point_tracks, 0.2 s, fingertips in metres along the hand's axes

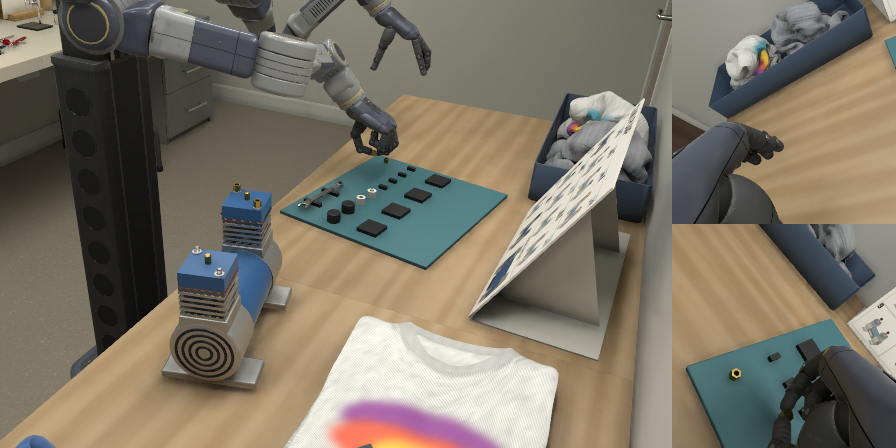R 84 -144 1465, -4 87 49, 100 7 -4, 0, tips 18 35 106, 19 56 108, 6 45 63, -10 42 56, -22 42 51. L 149 -370 1608, -5 87 48, -99 -11 11, 96, tips 15 12 123, 21 -106 124, 4 -106 125, -13 -107 122, -28 -104 102. Base. Camera 1425, 5 -87 -49
0: (377.9, 103.0, 1.406)
1: (369.0, 156.1, 1.465)
2: (378.5, 156.7, 1.464)
3 thumb: (0.018, 0.035, 0.106)
4 index: (0.019, 0.056, 0.108)
5 middle: (0.006, 0.045, 0.063)
6 ring: (-0.010, 0.042, 0.056)
7 little: (-0.022, 0.042, 0.051)
10: (403.0, 14.9, 1.550)
11: (373.8, 64.6, 1.614)
12: (422.7, 68.9, 1.601)
13 thumb: (0.015, 0.012, 0.123)
14 index: (0.021, -0.106, 0.124)
15 middle: (0.004, -0.106, 0.125)
16 ring: (-0.013, -0.107, 0.122)
17 little: (-0.028, -0.104, 0.102)
base: (0.000, 0.000, 0.000)

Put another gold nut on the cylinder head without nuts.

0: (370.6, 101.9, 1.357)
1: (361.8, 156.9, 1.416)
2: (371.4, 157.3, 1.416)
3 thumb: (0.019, 0.040, 0.104)
4 index: (0.020, 0.051, 0.106)
7 little: (-0.021, 0.041, 0.051)
10: (402.9, 14.9, 1.549)
11: (373.7, 64.6, 1.613)
12: (422.6, 68.9, 1.600)
